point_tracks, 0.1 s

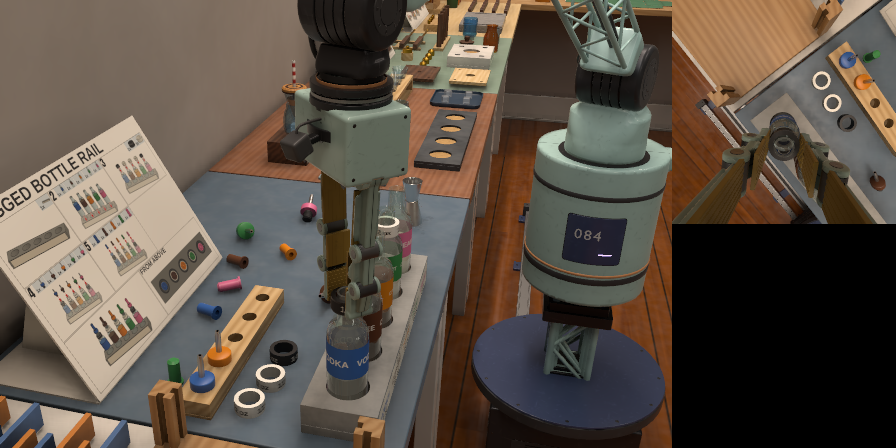R 14 79 904, -1 90 44, -50 -39 78, 39. Base. Camera 665, 0 -90 -44
0: (348.2, 198.5, 0.851)
1: (359.3, 299.3, 0.881)
2: (334.6, 277.1, 0.927)
base: (0.000, 0.000, 0.000)

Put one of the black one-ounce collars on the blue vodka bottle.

0: (348.2, 202.4, 0.853)
1: (356.9, 300.7, 0.888)
2: (336.7, 282.5, 0.925)
